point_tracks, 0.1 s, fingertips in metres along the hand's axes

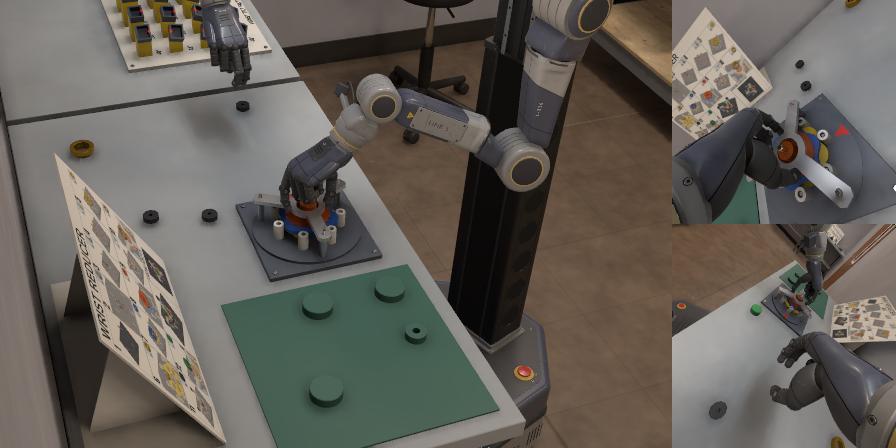R -204 -302 1946, -4 78 63, 42 58 -69, 37, tips 15 21 124, 24 73 125, 6 73 125, -10 41 66, -22 39 59. L -50 -39 1734, -5 78 63, 94 -18 30, 39, tips 15 -11 124, 15 -84 125, 7 -45 63, -10 -42 56, -22 -42 51. Base. Camera 1125, 4 -78 -63
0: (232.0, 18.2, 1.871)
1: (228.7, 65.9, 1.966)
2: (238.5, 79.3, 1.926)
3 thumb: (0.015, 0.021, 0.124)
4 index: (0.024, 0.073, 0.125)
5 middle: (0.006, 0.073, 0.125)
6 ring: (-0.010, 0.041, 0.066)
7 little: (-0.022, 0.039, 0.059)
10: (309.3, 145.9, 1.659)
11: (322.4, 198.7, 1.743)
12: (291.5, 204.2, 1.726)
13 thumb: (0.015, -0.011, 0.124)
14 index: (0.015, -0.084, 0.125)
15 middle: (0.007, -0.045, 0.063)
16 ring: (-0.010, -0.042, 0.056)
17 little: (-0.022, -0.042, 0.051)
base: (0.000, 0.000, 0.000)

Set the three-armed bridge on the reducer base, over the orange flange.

0: (232.0, 18.1, 1.871)
1: (228.7, 65.9, 1.966)
2: (238.6, 79.3, 1.927)
5 middle: (0.006, 0.072, 0.125)
7 little: (-0.021, 0.039, 0.059)
10: (309.2, 147.8, 1.662)
11: (318.2, 201.1, 1.744)
12: (295.3, 205.3, 1.731)
13 thumb: (0.016, -0.025, 0.123)
14 index: (0.016, -0.071, 0.124)
15 middle: (0.007, -0.045, 0.062)
16 ring: (-0.011, -0.042, 0.057)
17 little: (-0.021, -0.041, 0.051)
